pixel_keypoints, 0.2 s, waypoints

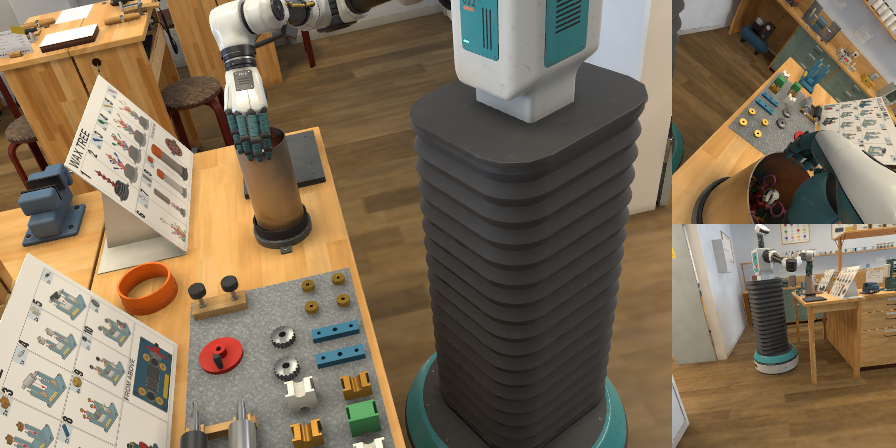R -139 -160 1214, 11 79 61, 15 59 -79, 93, tips 14 -10 124, 21 97 125, 4 99 125, -12 96 122, -28 90 109. Base. Camera 1657, -16 -78 -60

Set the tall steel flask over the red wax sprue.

R416291502426360497430396507t500544502i498472500m502482500r501493501l500501500 B500500500
